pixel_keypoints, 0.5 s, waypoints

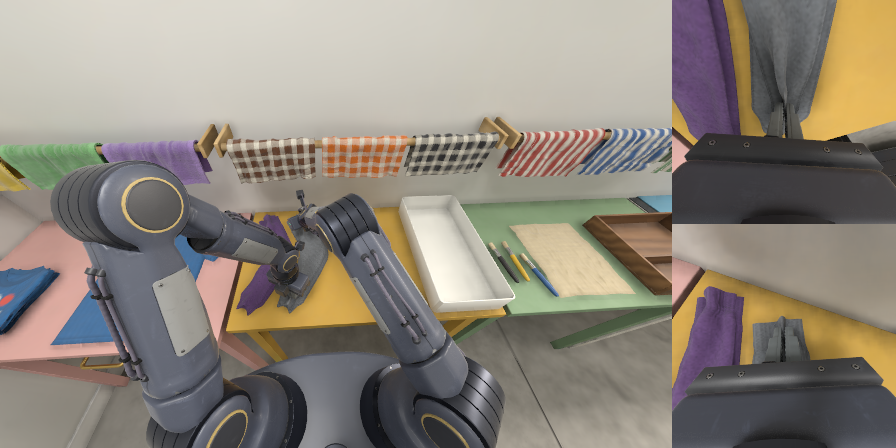R -147 -17 907, -35 1 94, 86 -38 32, 4. L -134 218 702, 0 66 75, 91 32 -27, 3. Base. Head -3 49. Camera 691, 0 -66 -75

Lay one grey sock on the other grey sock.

R468491500460493502464492498 L449575502458604504454601500 B500500500 E499500
